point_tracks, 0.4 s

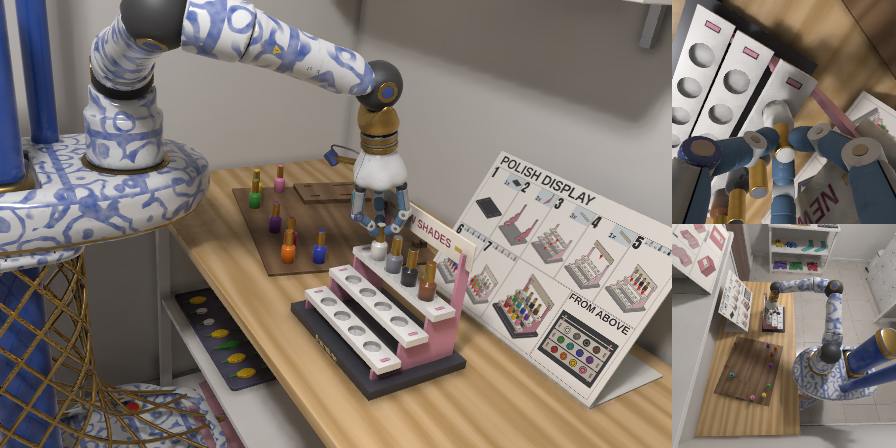R 77 5 1063, 6 85 53, 86 -31 41, 10, tips 0 -13 145, 11 6 145, -12 6 145. Base. Camera 626, 10 -90 -42
0: (378.8, 163.0, 0.999)
1: (372.8, 228.6, 1.057)
2: (387.2, 223.2, 1.069)
3: (0.000, -0.013, 0.145)
4: (0.011, 0.006, 0.145)
5: (-0.012, 0.006, 0.145)
base: (0.000, 0.000, 0.000)

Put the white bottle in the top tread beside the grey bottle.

0: (378.6, 164.3, 1.000)
1: (372.5, 229.9, 1.057)
2: (387.2, 224.3, 1.070)
3: (0.000, -0.014, 0.145)
4: (0.012, 0.006, 0.146)
5: (-0.013, 0.006, 0.146)
